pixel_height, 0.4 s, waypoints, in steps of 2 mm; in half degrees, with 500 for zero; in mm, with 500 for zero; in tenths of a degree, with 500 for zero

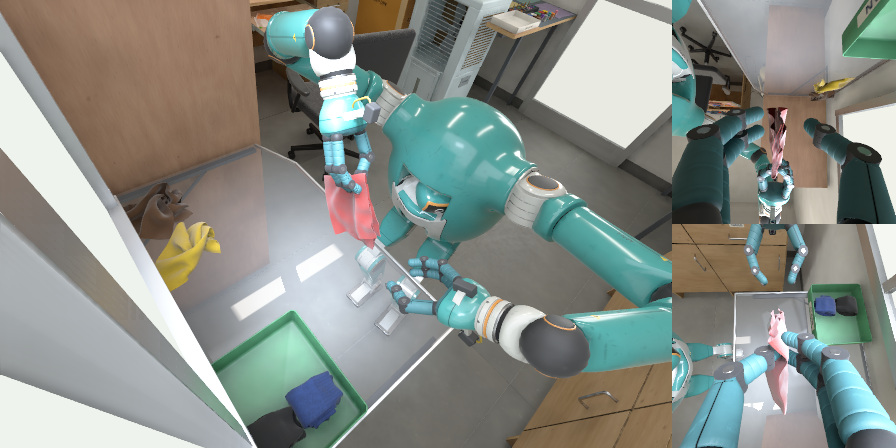R 81 397 410, 28 82 -49, -78 -10 -62, 0, tips 0 -8 146, 12 5 147, -12 4 148. L 185 491 280, -56 52 65, -76 -1 -65, 44, tips 0 31 146, 12 -30 147, -12 -30 147. Base. Camera 1574, 9 78 62, 99 -12 0

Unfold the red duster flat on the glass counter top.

R354183589500500500501t500526485i500480490m500479488 L399270541522501517501t500500500i500500500m500500500 B500500500
